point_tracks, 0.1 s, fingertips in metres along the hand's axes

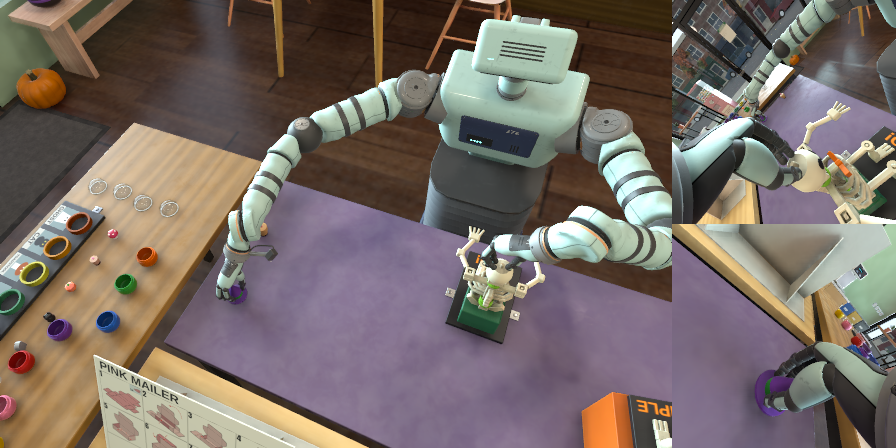R -254 173 1183, 6 57 82, -65 65 -40, 23, tips 13 22 106, 19 57 107, 2 59 107. L 326 78 912, 6 56 82, 92 28 -27, 14, tips 13 -25 105, 18 -52 105, 3 -52 106. Base. Camera 1098, -7 -56 -82
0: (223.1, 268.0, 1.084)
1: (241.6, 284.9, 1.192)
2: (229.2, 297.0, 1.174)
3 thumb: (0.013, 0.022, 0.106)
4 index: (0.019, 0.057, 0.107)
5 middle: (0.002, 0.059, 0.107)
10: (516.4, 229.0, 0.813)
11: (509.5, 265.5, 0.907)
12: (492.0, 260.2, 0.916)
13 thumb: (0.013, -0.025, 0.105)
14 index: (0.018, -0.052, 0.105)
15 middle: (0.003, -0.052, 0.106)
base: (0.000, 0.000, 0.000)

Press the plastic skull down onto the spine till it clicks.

0: (236.8, 263.6, 1.056)
1: (252.3, 283.3, 1.161)
2: (244.3, 291.6, 1.149)
3 thumb: (0.012, 0.035, 0.104)
4 index: (0.018, 0.051, 0.105)
5 middle: (0.003, 0.052, 0.105)
10: (520.4, 225.2, 0.802)
11: (513.4, 262.6, 0.896)
12: (494.5, 257.0, 0.905)
13 thumb: (0.013, -0.024, 0.105)
14 index: (0.018, -0.051, 0.106)
15 middle: (0.003, -0.052, 0.105)
